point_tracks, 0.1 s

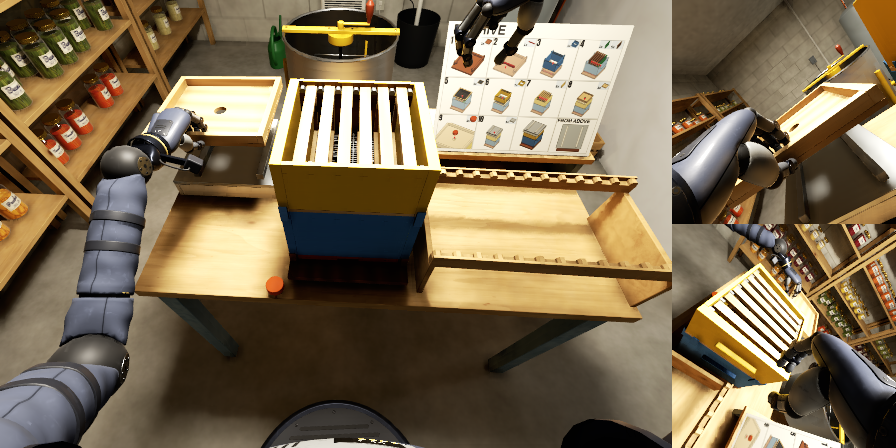R 242 -273 514, 1 43 90, -100 -4 3, 36, tips 15 22 125, 23 72 126, 6 72 125, -10 40 66, -22 39 60. L -311 -198 722, 7 -1 100, -9 100 1, 12, tips 17 -34 124, 23 -61 126, 5 -61 125, -12 -63 121, -27 -57 109. Base. Camera 702, 0 -59 -81
0: (522.9, -30.8, 0.406)
1: (501.5, 55.1, 0.513)
2: (466.8, 54.2, 0.515)
3: (0.015, 0.022, 0.125)
4: (0.023, 0.072, 0.126)
5: (0.006, 0.072, 0.125)
6: (-0.010, 0.040, 0.066)
7: (-0.022, 0.039, 0.060)
10: (167.2, 119.6, 0.603)
11: (198.3, 143.5, 0.722)
12: (199.6, 129.3, 0.722)
13: (0.017, -0.034, 0.124)
14: (0.023, -0.061, 0.126)
15: (0.005, -0.061, 0.125)
16: (-0.012, -0.063, 0.121)
17: (-0.027, -0.057, 0.109)
base: (0.000, 0.000, 0.000)

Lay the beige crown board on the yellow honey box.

0: (523.4, -31.3, 0.404)
1: (501.9, 54.8, 0.512)
2: (467.0, 53.9, 0.513)
4: (0.023, 0.073, 0.126)
5: (0.006, 0.072, 0.126)
7: (-0.021, 0.039, 0.060)
10: (150.8, 108.7, 0.552)
11: (187.6, 132.6, 0.672)
12: (188.4, 123.1, 0.671)
13: (0.019, -0.063, 0.110)
14: (0.020, -0.041, 0.118)
15: (0.005, -0.051, 0.121)
16: (-0.012, -0.060, 0.120)
17: (-0.027, -0.056, 0.109)
